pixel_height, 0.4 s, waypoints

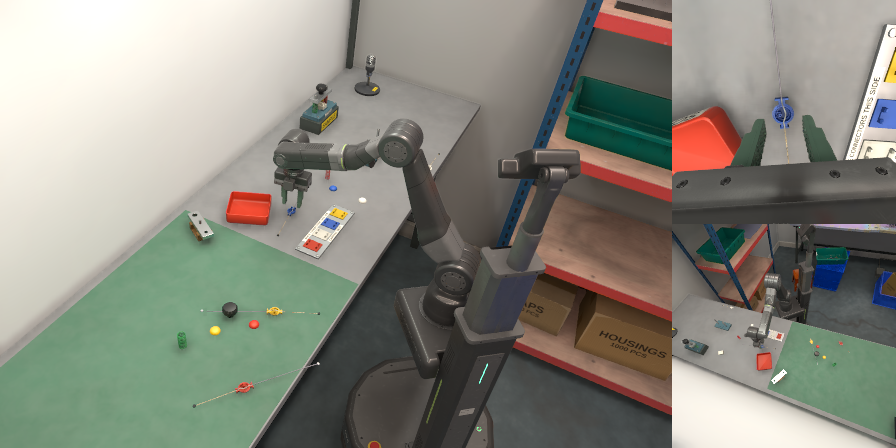R -46 1180 1448, 0 100 0, 95 0 -30, 40. Base. Camera 1228, 5 66 75, 100 -8 0

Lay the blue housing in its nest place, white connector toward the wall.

R291208015500499500500 B500500500
